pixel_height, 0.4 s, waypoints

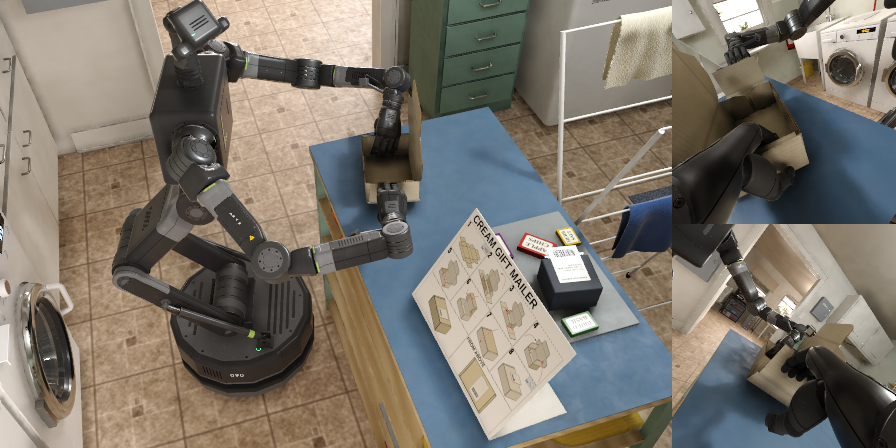R 76 1319 1282, -2 81 59, -4 -59 81, 63, tips 15 9 124, 21 87 125, 4 86 125, -13 88 122, -28 89 109. L 63 1388 1608, -32 94 -9, -1 10 100, 9, tips 17 -39 121, 21 -62 125, 4 -63 124, -12 -65 121, -29 -65 109. Base. Camera 1412, -3 73 68, 100 4 0

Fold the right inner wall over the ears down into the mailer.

R380187104512500500502t500498500i500500500m500500500r500500500l500500500 L372150016500499505499t500500500i500500500m500500500r500500500l501500500 B500500500
